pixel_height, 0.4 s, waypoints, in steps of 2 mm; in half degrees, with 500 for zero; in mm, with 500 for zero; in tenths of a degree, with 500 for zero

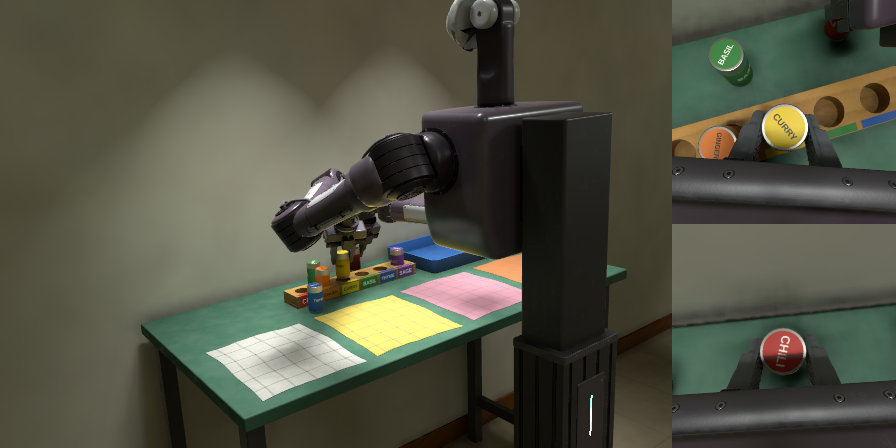R 21 537 1851, -27 87 41, 83 0 55, 39. L -14 496 1673, -12 86 49, 97 0 24, 39. Base. Camera 1412, -1 23 97, 100 6 0

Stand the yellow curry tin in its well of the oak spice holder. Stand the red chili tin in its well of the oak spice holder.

R352253437500500500494 L341260454500500500494 B500500500
